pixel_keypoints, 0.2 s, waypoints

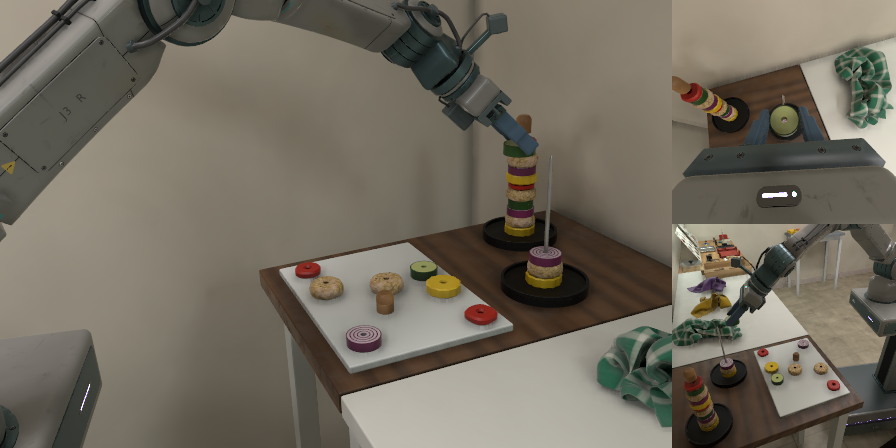R 261 -119 952, 74 58 33, 13 35 -93, 42. Camera 494, -6 -93 -36

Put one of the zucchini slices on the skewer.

R627291501676366499692380503
